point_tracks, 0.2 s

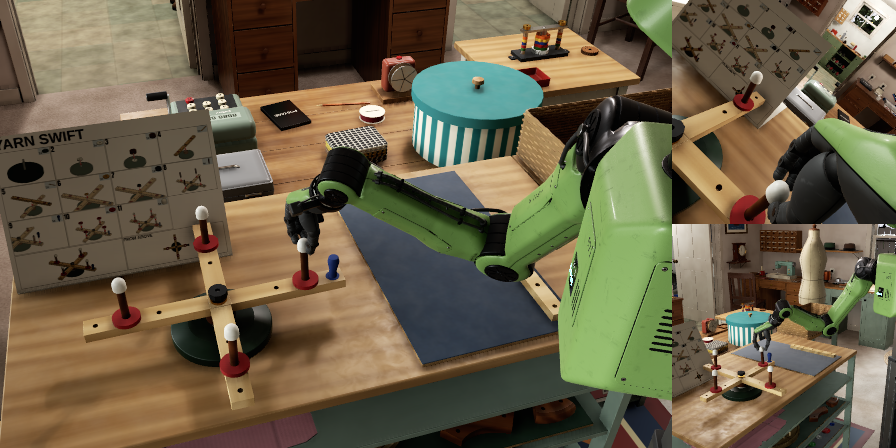R -55 32 1260, -1 80 60, -49 -52 69, 21, tips 15 29 124, 24 65 125, 6 63 125, -10 43 56. Base. Camera 947, 1 -80 -60
0: (302.5, 184.4, 1.188)
1: (309.3, 247.2, 1.246)
2: (298.6, 234.8, 1.274)
3: (0.015, 0.029, 0.124)
4: (0.024, 0.065, 0.125)
5: (0.006, 0.063, 0.125)
6: (-0.010, 0.043, 0.056)
base: (0.000, 0.000, 0.000)

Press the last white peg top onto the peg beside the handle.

0: (302.5, 180.7, 1.184)
1: (309.2, 244.0, 1.241)
2: (298.5, 231.4, 1.270)
4: (0.024, 0.064, 0.125)
6: (-0.010, 0.041, 0.062)
